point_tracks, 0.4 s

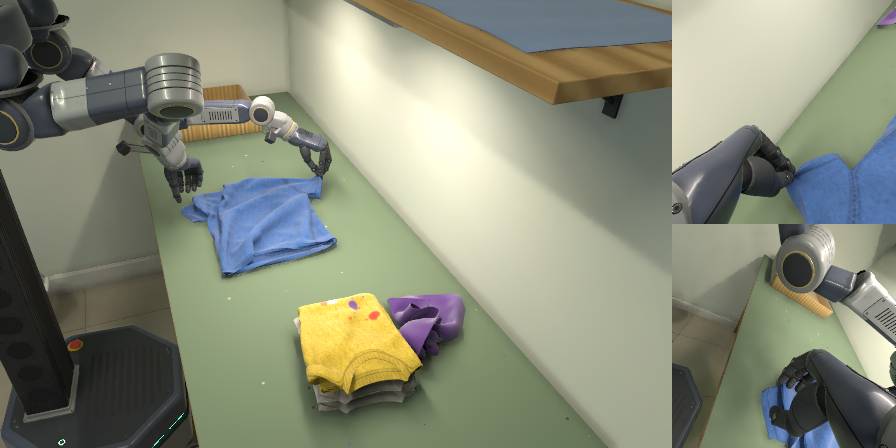R -402 -80 1391, -2 83 56, 0 -56 83, 34, tips 15 24 124, 21 72 125, 4 73 125, -13 73 121, -28 75 110. L -44 -150 1538, 23 81 54, -97 16 17, 0, tips 14 -40 125, 22 -46 124, 4 -50 127, -12 -47 122, -27 -49 109. Base. Camera 1563, 1 -83 -56
0: (173.0, 150.2, 1.324)
1: (177.4, 197.4, 1.369)
2: (182.4, 186.9, 1.413)
3: (0.015, 0.024, 0.124)
4: (0.021, 0.072, 0.125)
5: (0.004, 0.073, 0.125)
6: (-0.013, 0.073, 0.121)
7: (-0.028, 0.075, 0.110)
10: (309.1, 133.0, 1.473)
11: (316.3, 171.3, 1.539)
12: (323.1, 170.1, 1.536)
13: (0.014, -0.040, 0.125)
14: (0.022, -0.046, 0.124)
15: (0.004, -0.050, 0.127)
16: (-0.012, -0.047, 0.122)
17: (-0.027, -0.049, 0.109)
base: (0.000, 0.000, 0.000)

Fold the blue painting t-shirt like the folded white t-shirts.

0: (175.8, 155.0, 1.346)
1: (182.7, 201.5, 1.390)
2: (183.1, 190.9, 1.435)
3: (0.015, 0.022, 0.124)
7: (-0.028, 0.074, 0.109)
10: (309.1, 132.8, 1.473)
11: (316.4, 171.1, 1.540)
12: (323.2, 169.8, 1.536)
13: (0.017, -0.058, 0.118)
14: (0.020, -0.040, 0.121)
15: (0.005, -0.042, 0.123)
17: (-0.028, -0.050, 0.109)
